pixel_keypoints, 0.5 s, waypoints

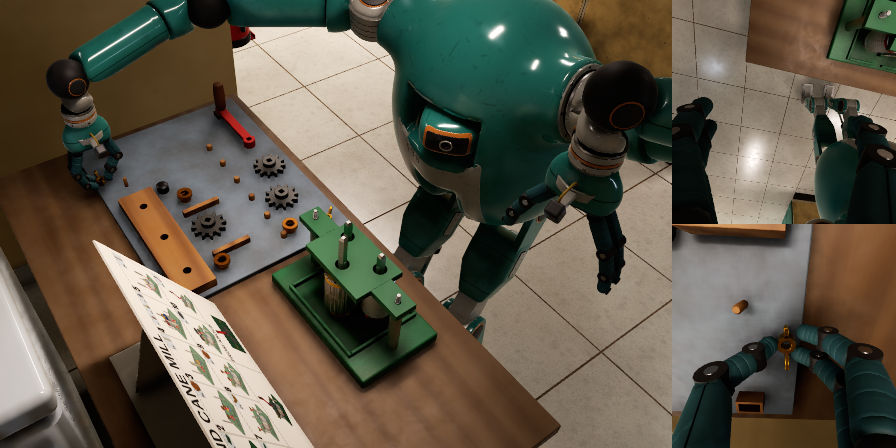R -481 -96 1319, -2 69 72, -77 46 -45, 14, tips 0 -14 146, 12 20 147, -12 14 147. L 290 29 838, -2 69 73, -70 -53 48, 126, tips 0 75 145, 12 -74 147, -12 -74 147. Base. Camera 928, 2 -69 -73

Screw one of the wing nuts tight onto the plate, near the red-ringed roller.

R249355496269422494260428499t500511495i500489496m500490495 L747430500 B500500500
